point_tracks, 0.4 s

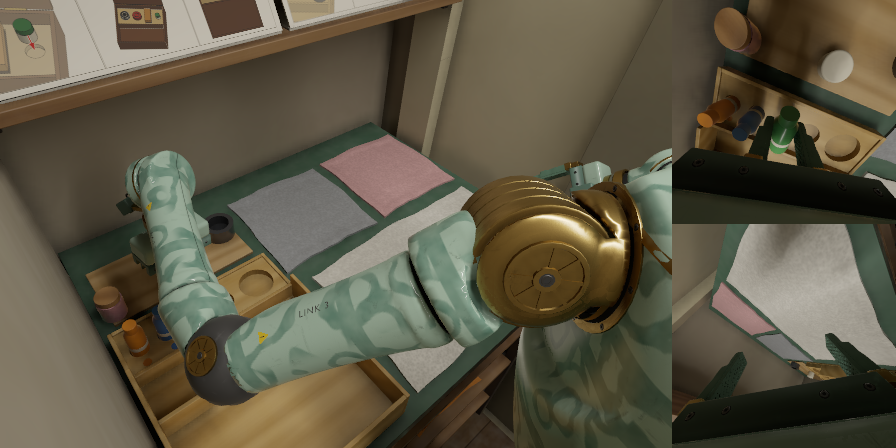R 370 -22 807, -61 20 76, 3 97 -24, 110. L -266 103 754, -9 78 62, 65 -42 63, 28. Base. Camera 1495, 4 -72 -69
0: (609.1, 194.2, 0.716)
1: (533.0, 177.1, 0.823)
2: (542.6, 245.8, 0.792)
10: (169.0, 228.8, 0.680)
11: (191.1, 276.1, 0.770)
12: (166.2, 290.6, 0.739)
base: (0.000, 0.000, 0.000)

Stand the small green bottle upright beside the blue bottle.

0: (609.3, 194.3, 0.716)
1: (533.2, 177.1, 0.823)
2: (542.7, 245.9, 0.792)
10: (192.4, 239.7, 0.652)
11: (189.6, 271.1, 0.752)
12: (173.7, 287.0, 0.725)
